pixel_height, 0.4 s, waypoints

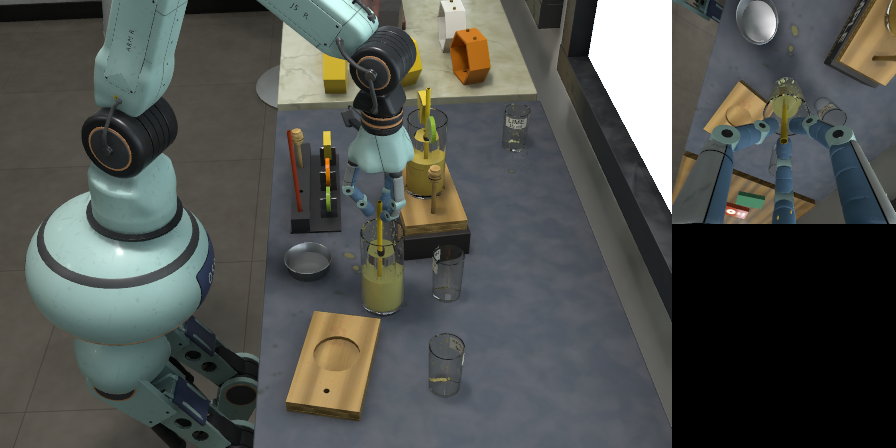R 38 794 1012, -2 100 0, 100 2 2, 16, tips 0 -16 147, 14 8 146, -14 8 147. Base. Camera 997, -2 63 78, 100 4 0

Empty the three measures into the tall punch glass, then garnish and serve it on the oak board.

R378181246500500498515t500490500i509506500m491505500 B500500500
